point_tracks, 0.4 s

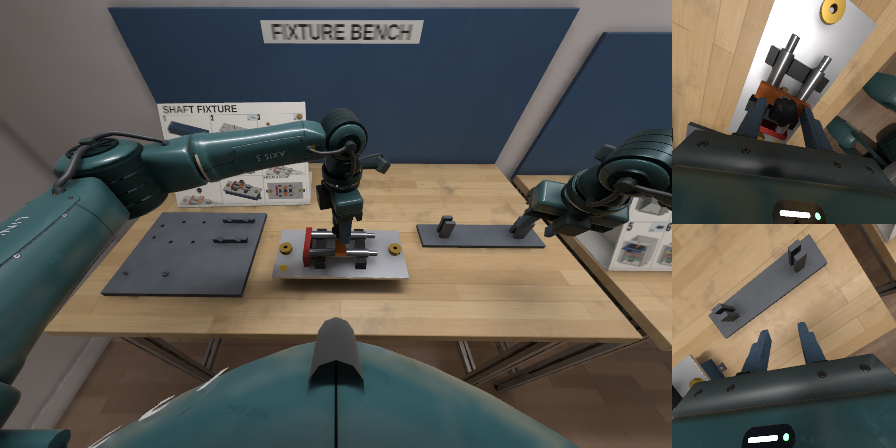R 398 6 467, 17 37 91, 92 28 -28, 38. L 10 11 504, 0 70 72, 25 70 -67, 48. Base. Head 0 46. Camera 491, 0 -70 -72
0: (583.5, 198.0, 0.357)
1: (518.7, 222.1, 0.475)
2: (552.8, 230.4, 0.458)
10: (340.8, 182.0, 0.418)
11: (344.2, 239.8, 0.481)
12: (335.8, 217.2, 0.527)
base: (0.000, 0.000, 0.000)
head: (0.000, 0.798)

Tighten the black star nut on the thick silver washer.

10: (340.7, 182.1, 0.418)
11: (354.5, 232.9, 0.495)
12: (325.3, 223.5, 0.514)
head: (0.002, 0.797)
